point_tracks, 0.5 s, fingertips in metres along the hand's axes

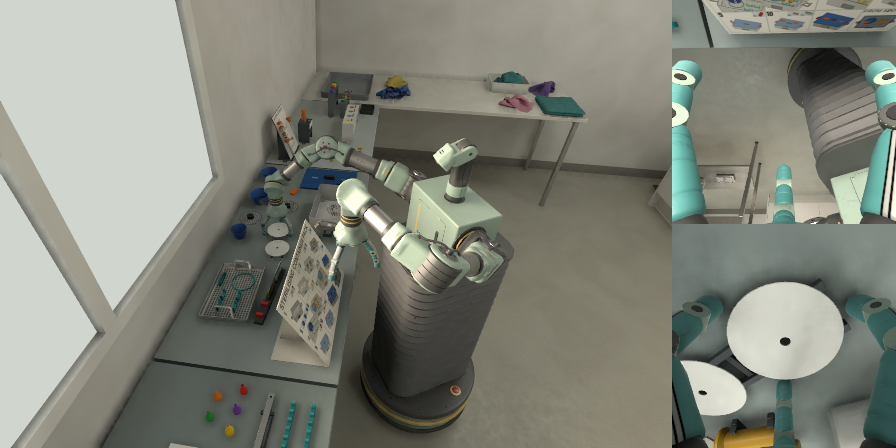R -261 24 1769, -1 78 63, 90 -26 35, 116, tips 0 -66 146, 58 33 147, -57 33 147. L 39 108 1146, -1 78 62, -36 -59 72, 142, tips 0 82 147, 71 -41 147, -71 -41 147. Base. Camera 1143, 2 -78 -63
0: (275.6, 206.9, 1.694)
1: (263.4, 232.2, 1.745)
2: (291.7, 224.2, 1.793)
3 thumb: (0.000, -0.066, 0.146)
4 index: (0.058, 0.033, 0.147)
5 middle: (-0.057, 0.033, 0.147)
10: (349.9, 228.3, 1.071)
11: (338.2, 242.6, 1.204)
12: (359.6, 278.6, 1.087)
13 thumb: (0.000, 0.082, 0.147)
14 index: (0.071, -0.041, 0.147)
15 middle: (-0.071, -0.041, 0.147)
base: (0.000, 0.000, 0.000)

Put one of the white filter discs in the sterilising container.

0: (275.6, 206.9, 1.694)
1: (265.2, 231.7, 1.748)
2: (290.0, 224.7, 1.790)
3 thumb: (0.000, -0.060, 0.146)
4 index: (0.048, 0.028, 0.147)
5 middle: (-0.049, 0.028, 0.147)
10: (349.9, 228.3, 1.071)
11: (338.2, 242.6, 1.205)
12: (359.6, 278.6, 1.087)
